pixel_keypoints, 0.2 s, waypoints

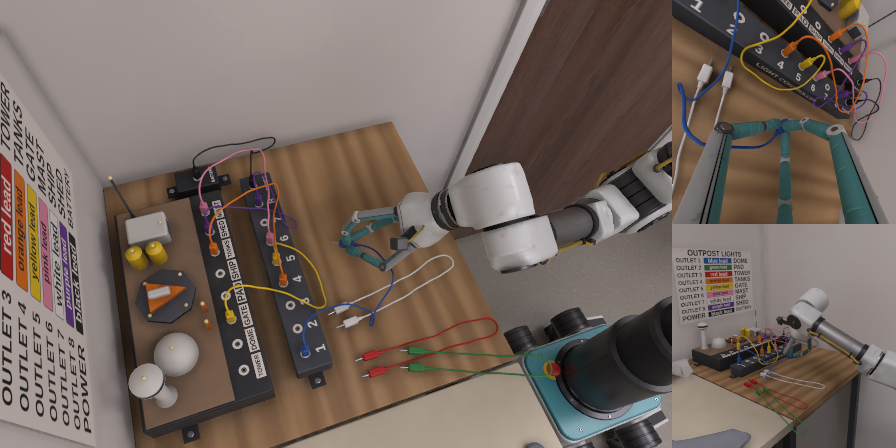R 25 32 847, -64 24 73, -14 -97 20, 4, tips 0 -10 199, 3 2 198, -9 8 200. Base. Camera 802, 5 -51 -86

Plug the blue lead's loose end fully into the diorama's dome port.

R568481454516517459514501458t500509497i492496496m513490494 B500500500
